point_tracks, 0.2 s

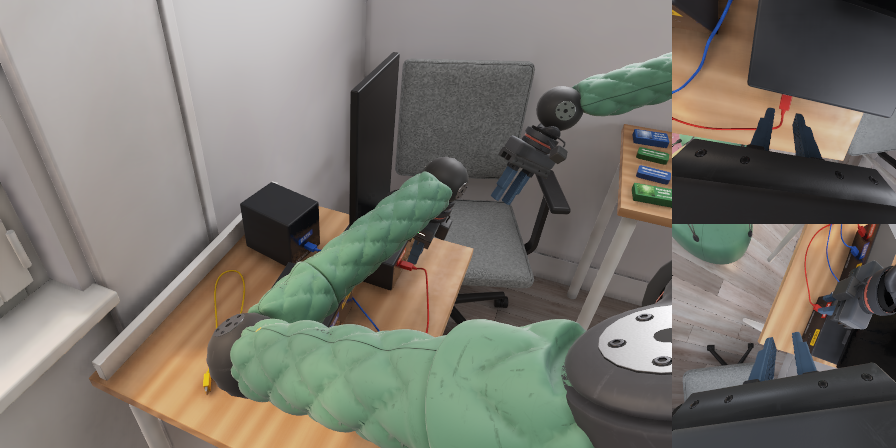R 361 -60 1090, -44 83 35, -84 -24 -48, 24. L 177 64 1113, -16 72 68, 43 -56 70, 27. Base. Camera 1596, -1 -78 -63
0: (533.9, 146.2, 1.048)
1: (508.9, 197.8, 1.101)
2: (494.9, 192.3, 1.080)
10: (430.7, 212.3, 1.032)
11: (418.4, 245.9, 1.130)
12: (411.6, 258.7, 1.097)
base: (0.000, 0.000, 0.000)

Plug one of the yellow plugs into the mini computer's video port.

0: (534.0, 146.2, 1.048)
1: (509.0, 197.8, 1.101)
2: (495.0, 192.3, 1.079)
10: (432.8, 204.4, 1.005)
11: (420.0, 239.3, 1.103)
12: (414.1, 252.7, 1.070)
